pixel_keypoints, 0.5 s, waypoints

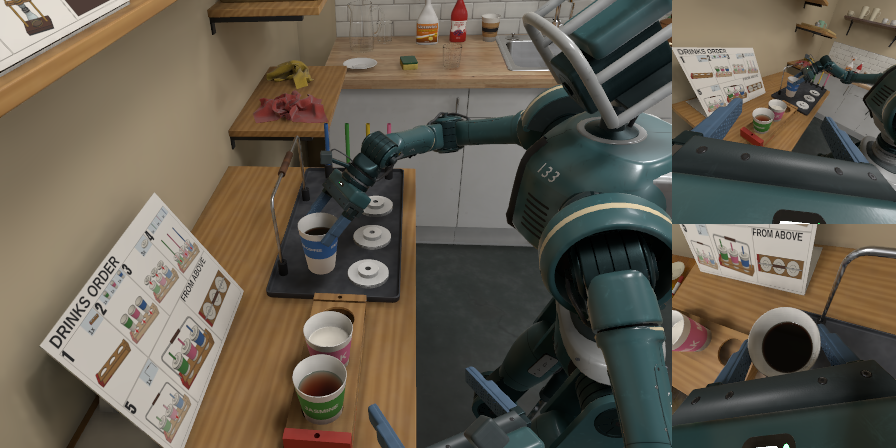R -37 9 1162, -60 77 19, -41 -50 76, 85. L 99 190 595, -37 -37 85, 92 -26 29, 110. Base. Camera 827, -5 -82 -57

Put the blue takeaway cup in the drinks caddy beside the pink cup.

R531482393508578389483538390 L657874500 B500500500
